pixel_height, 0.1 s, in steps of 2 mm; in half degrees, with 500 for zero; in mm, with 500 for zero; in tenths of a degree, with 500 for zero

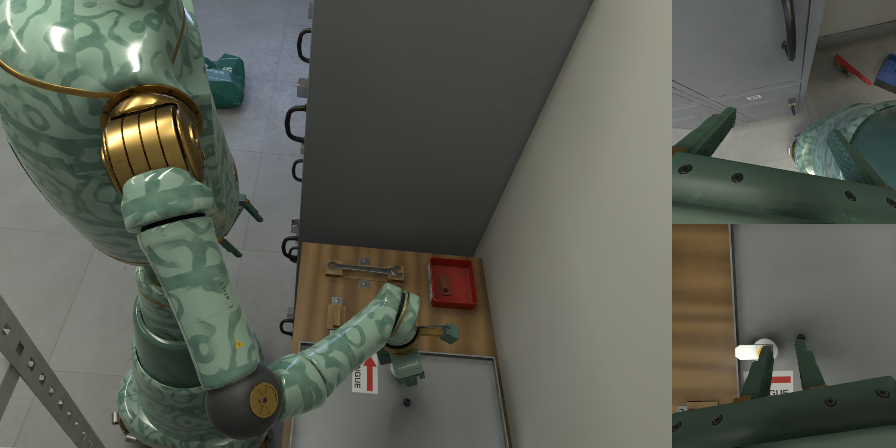R 220 938 447, 30 95 -2, 16 -7 -99, 27. L -133 1200 951, 58 81 -7, -40 21 -89, 110. Base. Camera 1888, 7 76 64, 100 -9 0

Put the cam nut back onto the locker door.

R410380472498486520500 L247235344 B500500500
